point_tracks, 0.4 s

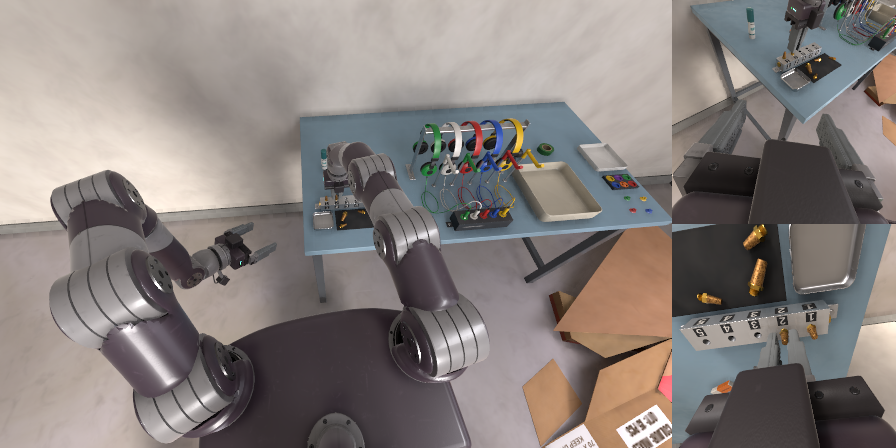R 2 -111 1003, -3 45 89, -99 11 -9, 14. L -226 40 803, 58 -33 74, 75 57 -33, 94. Camera 847, 0 -54 -84
0: (336.8, 173.8, 0.896)
1: (340.1, 193.0, 1.005)
2: (331.1, 193.9, 1.002)
10: (224.1, 252.9, 0.713)
11: (272.4, 247.7, 0.784)
12: (247.4, 225.3, 0.822)

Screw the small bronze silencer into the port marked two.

0: (336.7, 173.6, 0.896)
1: (338.1, 194.0, 1.002)
2: (333.0, 192.7, 1.004)
10: (224.1, 252.9, 0.713)
11: (272.4, 247.8, 0.784)
12: (247.4, 225.4, 0.821)
